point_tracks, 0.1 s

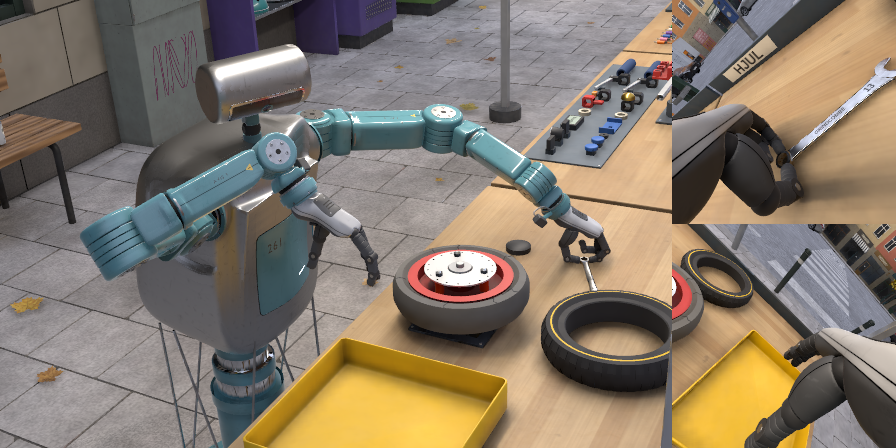R 11 75 1564, 8 89 44, 87 16 -47, 96, tips 15 -12 123, 21 106 124, 4 106 125. L 545 88 2059, 9 90 43, -99 4 10, 6, tips 18 -31 106, 18 -61 107, 6 -43 71. Base. Camera 1020, -8 -90 -44
0: (335.8, 202.8, 1.511)
1: (311.6, 261.7, 1.591)
2: (372.2, 274.1, 1.536)
3: (0.015, -0.012, 0.123)
4: (0.021, 0.106, 0.124)
5: (0.004, 0.106, 0.125)
10: (584.8, 213.8, 2.007)
11: (577.2, 263.3, 2.061)
12: (589.2, 262.8, 2.058)
13: (0.018, -0.031, 0.106)
14: (0.018, -0.061, 0.107)
15: (0.006, -0.043, 0.071)
base: (0.000, 0.000, 0.000)

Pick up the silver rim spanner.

0: (336.3, 203.0, 1.510)
1: (312.2, 261.8, 1.591)
2: (372.7, 274.3, 1.536)
10: (584.6, 216.1, 2.010)
11: (577.9, 265.3, 2.063)
12: (587.2, 265.0, 2.061)
13: (0.018, -0.036, 0.105)
14: (0.019, -0.056, 0.106)
15: (0.006, -0.043, 0.068)
